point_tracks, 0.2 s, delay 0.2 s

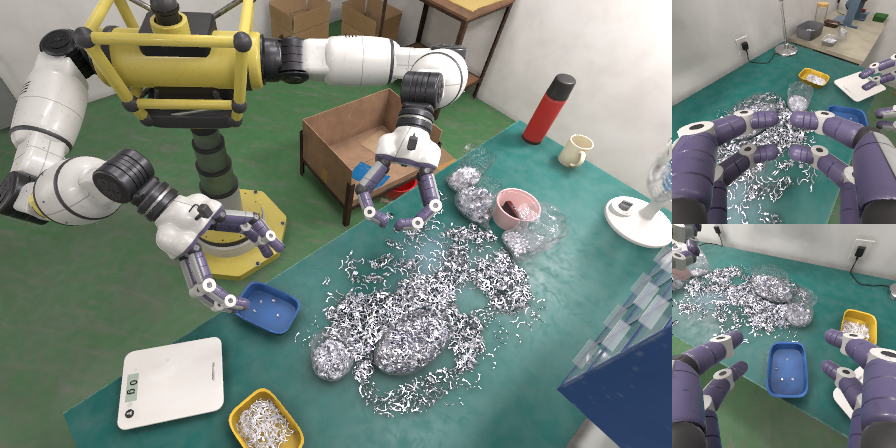R -190 116 895, 70 63 32, -38 72 -58, 135, tips 29 -80 235, 29 80 235, -29 80 235, -29 -80 235. L 126 12 901, -23 97 -5, -97 -22 10, 15, tips 29 20 210, 29 -20 211, -29 -21 211, -29 20 211. Camera 953, 6 -61 -79
0: (210.2, 241.2, 0.856)
1: (268.5, 247.8, 0.939)
2: (234.4, 301.6, 0.850)
3: (0.029, -0.080, 0.235)
4: (0.029, 0.080, 0.235)
5: (-0.029, 0.080, 0.235)
6: (-0.029, -0.080, 0.235)
10: (400.7, 178.3, 0.907)
11: (381.8, 226.7, 0.903)
12: (396.7, 230.1, 0.899)
13: (0.029, 0.020, 0.210)
14: (0.029, -0.020, 0.211)
15: (-0.029, -0.021, 0.211)
16: (-0.029, 0.020, 0.211)

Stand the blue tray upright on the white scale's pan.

0: (228.1, 261.0, 0.893)
1: (283.6, 267.0, 0.972)
2: (250.2, 319.7, 0.882)
4: (0.029, 0.081, 0.235)
5: (-0.029, 0.081, 0.235)
10: (400.5, 178.5, 0.908)
11: (381.8, 226.9, 0.904)
12: (396.6, 230.3, 0.900)
16: (-0.029, 0.021, 0.211)
